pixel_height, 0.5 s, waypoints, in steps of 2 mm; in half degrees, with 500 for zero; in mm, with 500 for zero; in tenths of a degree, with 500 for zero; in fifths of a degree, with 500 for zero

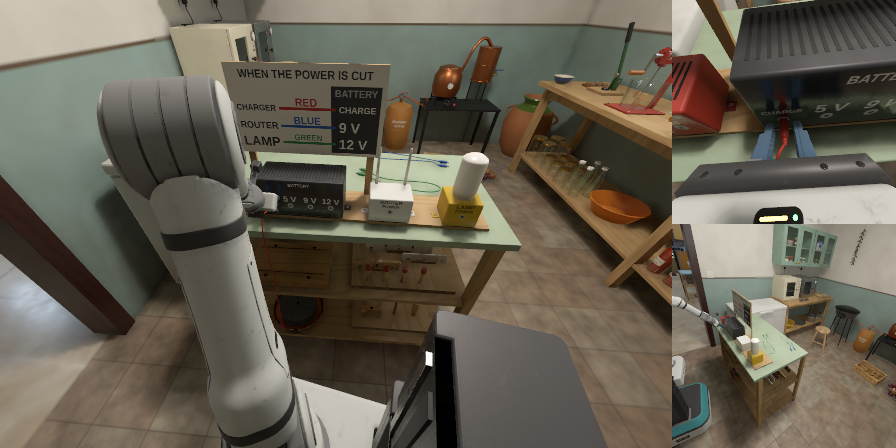R -210 486 663, 7 69 72, 99 1 -11, 26. Base. Head -75 40. Camera 1369, 0 64 77, 100 0 0

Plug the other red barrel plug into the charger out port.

R265205448501501499502 B500500500 E501500
